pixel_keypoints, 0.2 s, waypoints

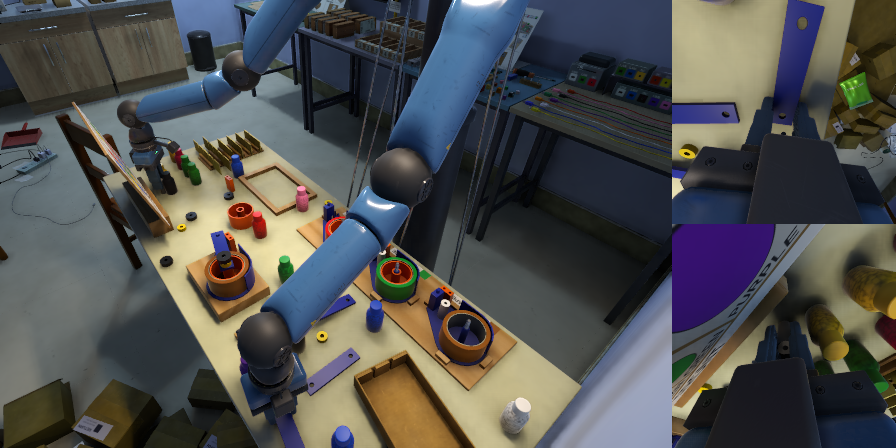R -541 -125 1160, 0 75 66, -3 -66 75, 17. L -98 328 671, 0 75 66, -89 30 -34, 28. Base. Camera 694, 0 -75 -66

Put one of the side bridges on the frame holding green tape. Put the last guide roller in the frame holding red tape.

R311386500323441506324434495 L436717482438771491448764477 B500500500
